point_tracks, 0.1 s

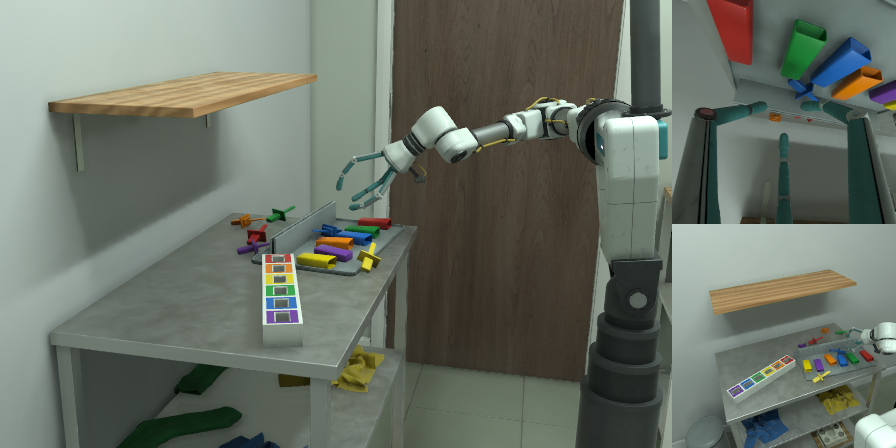R 35 -70 1973, -74 60 32, -43 -4 -90, 58, tips 0 -36 199, 31 18 199, -31 18 199. Base. Camera 567, 1 -96 -27
0: (383.6, 167.5, 1.934)
1: (354.7, 197.1, 2.008)
2: (342.3, 195.0, 1.937)
3: (0.000, -0.036, 0.199)
4: (0.031, 0.018, 0.199)
5: (-0.031, 0.018, 0.199)
base: (0.000, 0.000, 0.000)

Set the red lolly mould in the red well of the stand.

0: (393.9, 166.8, 1.967)
1: (376.8, 202.4, 2.046)
2: (359.4, 200.9, 1.984)
5: (-0.031, 0.018, 0.200)
